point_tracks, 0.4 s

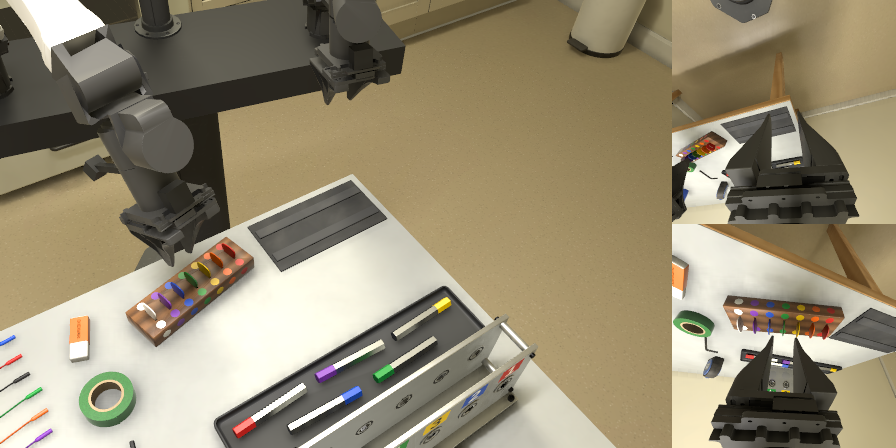R -210 37 793, 31 82 48, 64 -55 53, 27. L 3 -203 949, 1 77 64, 92 -25 29, 36. Camera 709, 6 -65 -76
0: (132.7, 173.0, 0.735)
1: (161.5, 261.9, 0.780)
2: (189.7, 241.0, 0.805)
10: (336.3, 19.1, 0.872)
11: (353.2, 90.6, 0.957)
12: (320.5, 97.4, 0.941)

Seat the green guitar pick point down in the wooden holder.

0: (88.1, 128.7, 0.719)
1: (116.2, 225.0, 0.760)
2: (154.3, 199.9, 0.792)
10: (336.3, 19.0, 0.872)
11: (353.1, 90.6, 0.957)
12: (320.4, 97.4, 0.941)
